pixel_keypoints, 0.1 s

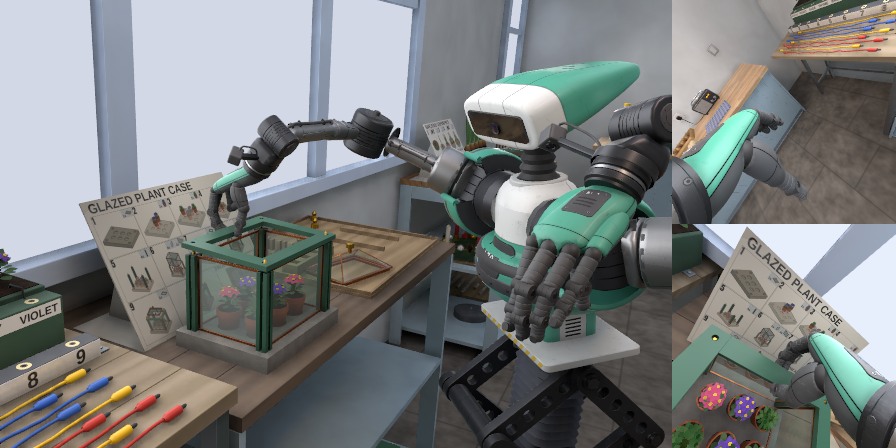R -214 8 1232, -5 96 28, -86 -18 47, 23, tips 17 25 125, 26 63 125, 11 63 124, -10 43 56, -22 42 51. L 227 92 647, -4 97 26, 81 -12 57, 96, tips 15 12 123, 21 -106 124, 4 -106 125, -13 -107 122, -28 -104 102. Base. Camera 550, 5 -96 -26

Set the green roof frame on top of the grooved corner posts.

R393422501399512504388508498t506542480i497486495m494479489r500500500l501499501 L728463500 B500500500
